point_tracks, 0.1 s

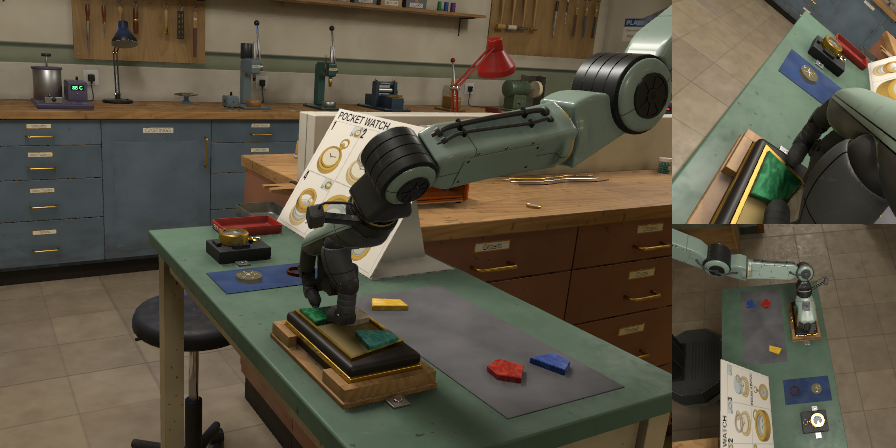R -14 125 924, -6 97 25, -44 -25 86, 24, tips 22 26 129, 22 86 131, 8 52 85, -13 49 76. Base. Camera 404, 6 -97 -26
0: (329.6, 229.7, 0.893)
1: (331.6, 319.9, 0.905)
2: (317.8, 308.1, 0.943)
3: (0.022, 0.026, 0.129)
4: (0.022, 0.086, 0.131)
5: (0.008, 0.052, 0.085)
6: (-0.013, 0.049, 0.076)
base: (0.000, 0.000, 0.000)

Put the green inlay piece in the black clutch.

0: (331.1, 219.2, 0.892)
1: (333.3, 309.7, 0.904)
2: (318.8, 298.3, 0.941)
3: (0.022, 0.027, 0.129)
5: (0.008, 0.052, 0.086)
6: (-0.013, 0.049, 0.077)
